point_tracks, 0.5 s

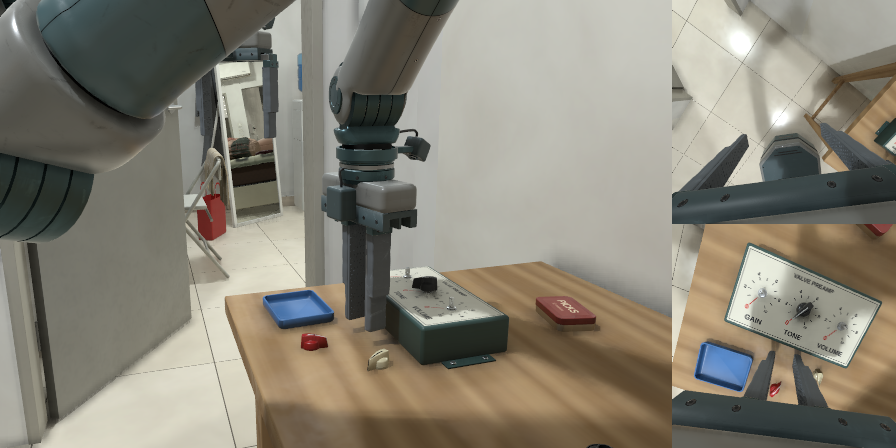R 35 109 689, 0 97 23, 52 20 -83, 32. L -177 -168 1022, 0 97 23, 89 10 -44, 128. Camera 1074, 0 -97 -23
0: (365.1, 216.1, 0.662)
1: (352.3, 306.2, 0.711)
2: (376.4, 320.1, 0.668)
10: (233.7, 59.5, 0.994)
11: (271.2, 130.4, 0.989)
12: (203.8, 127.9, 1.054)

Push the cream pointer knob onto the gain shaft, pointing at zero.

0: (379.6, 212.6, 0.584)
1: (356.4, 313.6, 0.634)
2: (400.6, 330.8, 0.589)
10: (233.3, 59.2, 0.994)
11: (271.0, 130.1, 0.988)
12: (203.6, 127.7, 1.054)
